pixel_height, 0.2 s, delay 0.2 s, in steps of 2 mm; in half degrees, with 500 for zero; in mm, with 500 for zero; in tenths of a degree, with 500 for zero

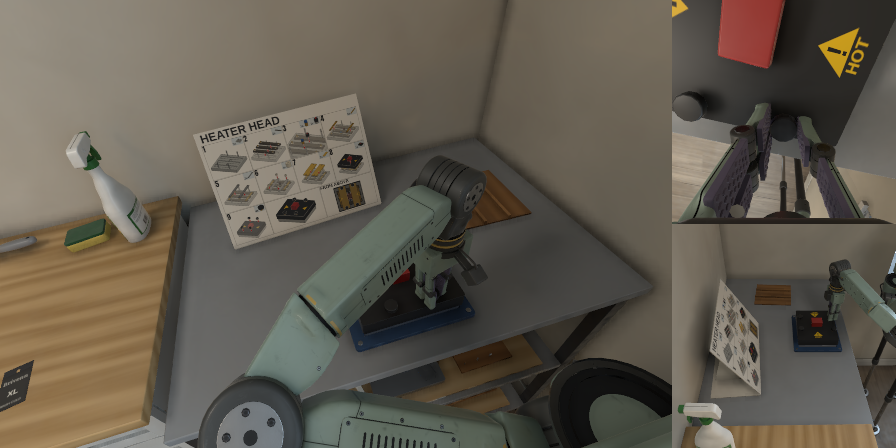R 123 528 345, 0 100 0, 88 0 48, 24. Base. Camera 1459, -8 69 72, 99 11 0

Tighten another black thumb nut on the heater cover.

R432290466500586500476 B500500500
